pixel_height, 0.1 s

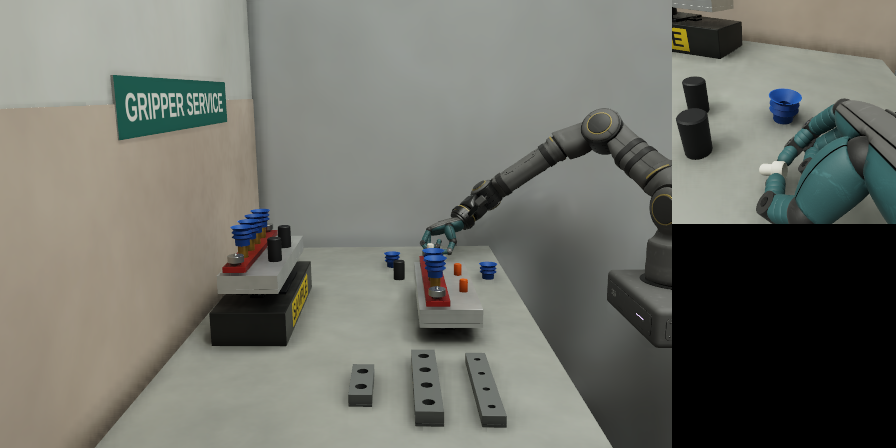R 230 390 1523, -21 76 -61, -97 -6 25, 4, tips 14 26 91, 15 48 92, 5 37 57. Base. Camera 413, -1 20 98, 100 3 0

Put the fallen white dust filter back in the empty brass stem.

R434248046520499495497t500502499i500498499m500500500
